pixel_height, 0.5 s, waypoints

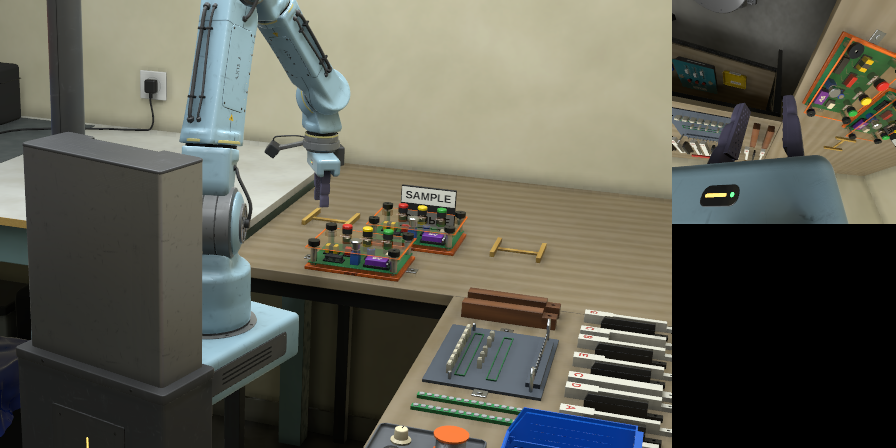R -10 581 2062, 0 100 0, -22 0 98, 40. Base. Camera 775, 1 30 96, 100 -4 0

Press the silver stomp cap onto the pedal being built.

done
